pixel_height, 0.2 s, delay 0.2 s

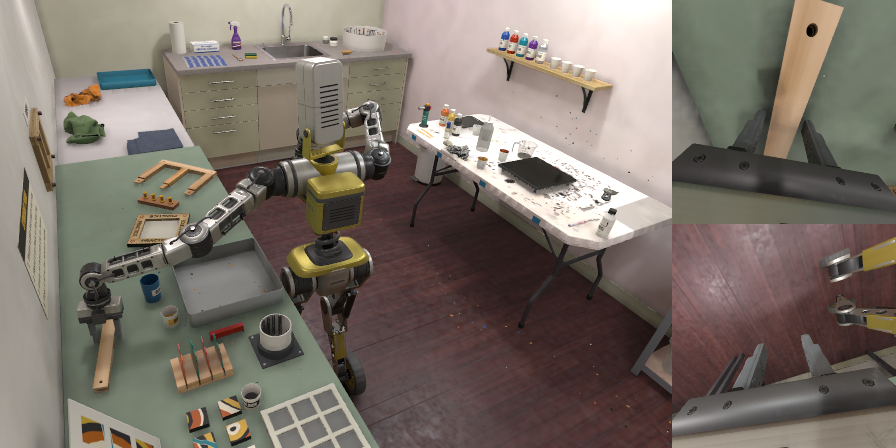R -86 990 1797, 0 100 0, 31 0 -95, 48. L -607 1076 940, 4 99 -13, 96 0 28, 52. Base. Camera 1097, 3 56 83, 100 -6 0

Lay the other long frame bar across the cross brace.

R302179107 L107336015500500500500
